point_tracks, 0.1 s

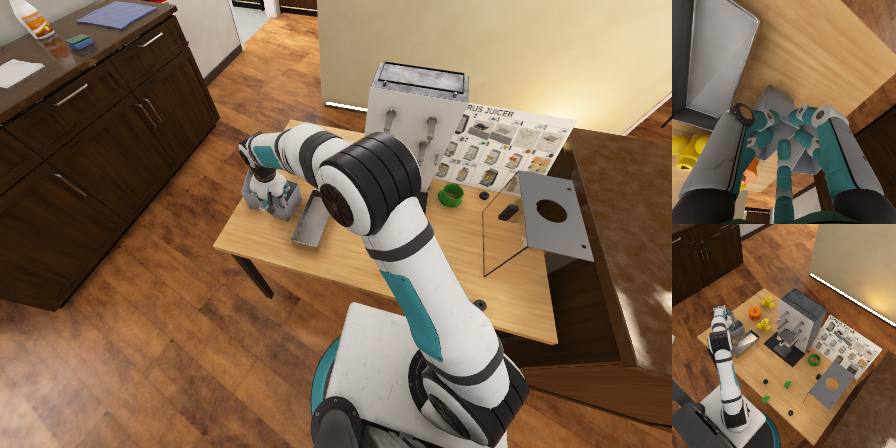R -210 -80 844, -7 40 91, -75 -62 21, 29, tips 0 -23 146, 22 -7 147, 13 18 147, -13 19 147, -21 -7 147. Base. Head 16 58. Camera 815, 0 -53 -85
0: (266.3, 179.3, 0.734)
1: (277.7, 203.8, 0.839)
2: (267.4, 194.9, 0.849)
3: (0.000, -0.023, 0.146)
4: (0.022, -0.007, 0.147)
5: (0.013, 0.018, 0.147)
6: (-0.013, 0.019, 0.147)
7: (-0.021, -0.007, 0.147)
base: (0.000, 0.000, 0.000)
head: (0.280, 1.013)

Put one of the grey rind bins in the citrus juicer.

0: (267.0, 182.3, 0.748)
1: (278.2, 206.0, 0.853)
2: (268.0, 197.1, 0.863)
7: (-0.022, -0.007, 0.147)
